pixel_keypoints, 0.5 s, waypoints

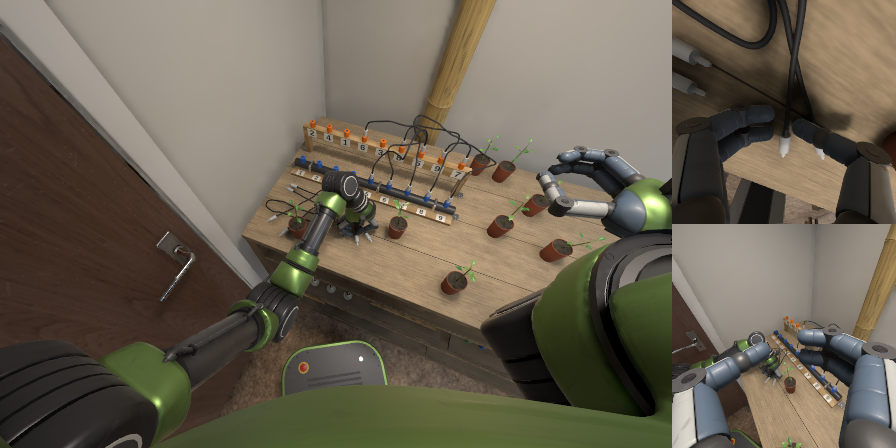R 312 -83 379, -60 -58 55, 79 -52 31, 27, tips 0 -23 129, 12 21 130, -12 22 131. L 63 30 850, -8 58 81, 100 0 10, 17, tips 0 17 128, 12 -18 130, -12 -18 130. Base. Camera 1608, 0 -51 -86

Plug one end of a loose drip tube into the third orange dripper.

R811482500701425501716406498t500500500i500500500m500500499 L525489493526522494512522493t500505503i500500500m500500500 B500500500
